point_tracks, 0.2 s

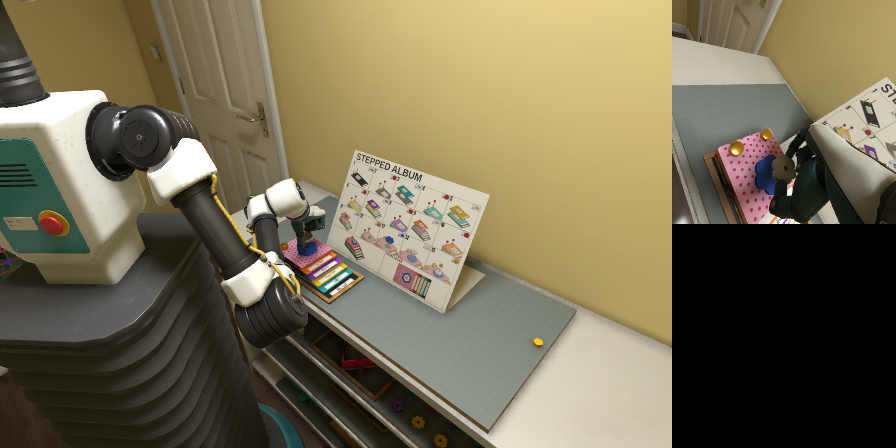R -80 43 1113, 8 83 55, 28 -55 79, 19, tips 16 24 106, 17 70 108, 6 45 63, -10 43 56, -22 42 51. Base. Camera 1558, -8 -83 -56
0: (300.1, 201.1, 1.047)
1: (303.4, 242.9, 1.098)
2: (308.2, 234.7, 1.128)
3: (0.016, 0.024, 0.106)
4: (0.017, 0.070, 0.108)
5: (0.006, 0.045, 0.063)
6: (-0.010, 0.043, 0.056)
7: (-0.022, 0.042, 0.051)
base: (0.000, 0.000, 0.000)

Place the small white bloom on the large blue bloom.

0: (300.0, 202.9, 1.049)
1: (304.3, 242.8, 1.107)
2: (307.2, 237.7, 1.125)
3: (0.015, 0.027, 0.105)
4: (0.018, 0.063, 0.105)
5: (0.006, 0.044, 0.063)
6: (-0.010, 0.042, 0.056)
7: (-0.021, 0.042, 0.051)
base: (0.000, 0.000, 0.001)
